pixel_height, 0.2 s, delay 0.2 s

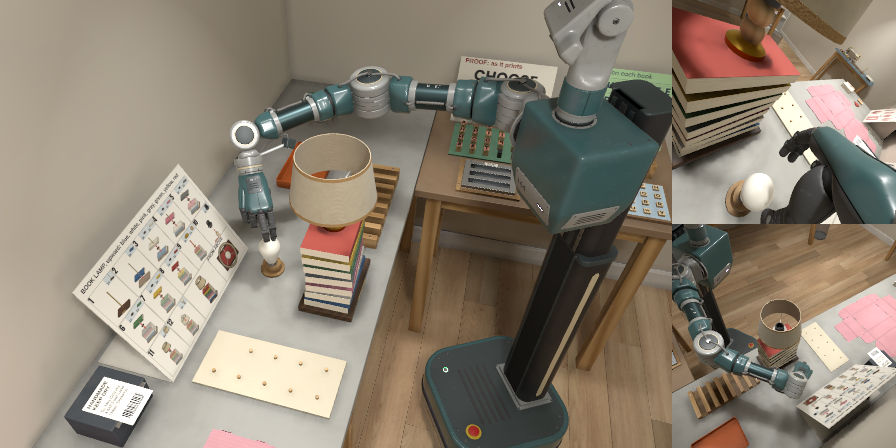R -181 894 933, 2 100 0, 23 0 -97, 67, tips 15 6 124, 24 88 125, 7 88 125, -10 40 66, -21 39 59. Base. Camera 1054, -1 69 72, 100 1 0

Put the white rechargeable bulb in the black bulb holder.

R267232133500500500499t500500500i500500500m500500500r500500500l500500500 B500500500
